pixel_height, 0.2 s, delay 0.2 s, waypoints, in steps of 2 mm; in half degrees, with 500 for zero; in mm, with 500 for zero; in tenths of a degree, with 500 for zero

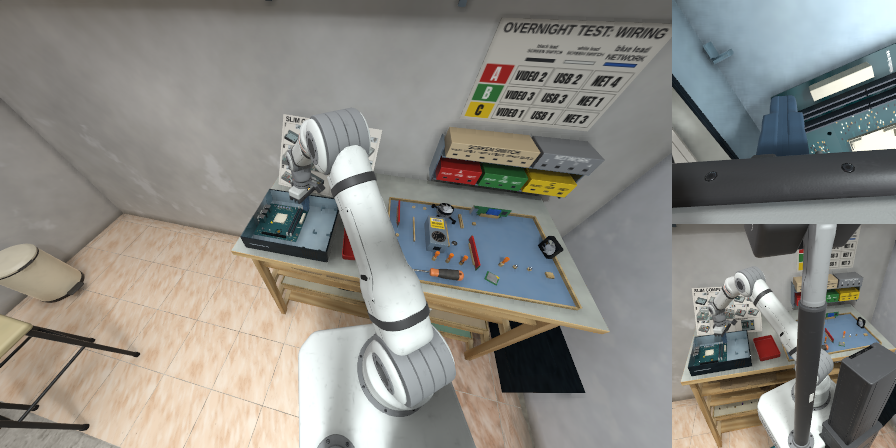R -121 649 638, 0 100 0, -54 0 -84, 0. Base. Camera 1536, 0 76 65, 100 0 0

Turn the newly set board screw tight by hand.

R305206443500440500500 B501500500
